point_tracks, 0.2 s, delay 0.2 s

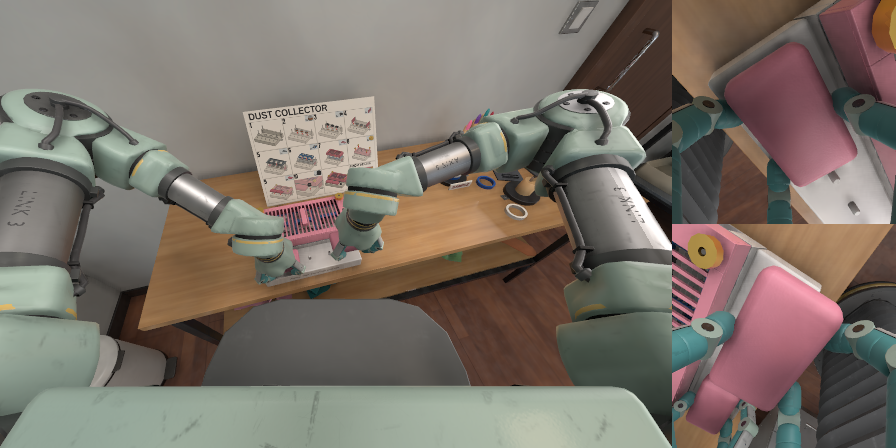R 38 47 546, -6 40 92, 24 90 -37, 59, tips 0 -44 146, 27 21 145, -27 21 145. L -143 110 591, -6 40 92, -25 -89 37, 60, tips 0 43 147, 28 -21 145, -28 -21 145. Base. Head 0 52. Camera 590, 0 -61 -79
0: (358.5, 222.6, 0.436)
1: (346.4, 227.6, 0.560)
2: (355.1, 257.5, 0.531)
3: (0.000, -0.044, 0.146)
4: (0.027, 0.021, 0.145)
5: (-0.027, 0.021, 0.145)
10: (271.6, 252.1, 0.481)
11: (278.3, 250.5, 0.606)
12: (283.2, 279.6, 0.576)
13: (0.000, 0.043, 0.147)
14: (0.028, -0.021, 0.145)
15: (-0.028, -0.021, 0.145)
base: (0.000, 0.000, 0.000)
head: (-0.001, 0.905)

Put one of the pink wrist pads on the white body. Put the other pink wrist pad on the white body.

0: (358.6, 222.5, 0.436)
1: (347.2, 230.1, 0.558)
2: (354.3, 254.6, 0.534)
3: (0.000, -0.027, 0.143)
4: (0.019, 0.011, 0.142)
5: (-0.019, 0.011, 0.142)
10: (271.5, 252.1, 0.481)
11: (277.7, 247.4, 0.609)
12: (283.7, 283.0, 0.573)
13: (0.000, 0.048, 0.147)
14: (0.041, -0.025, 0.146)
15: (-0.041, -0.025, 0.146)
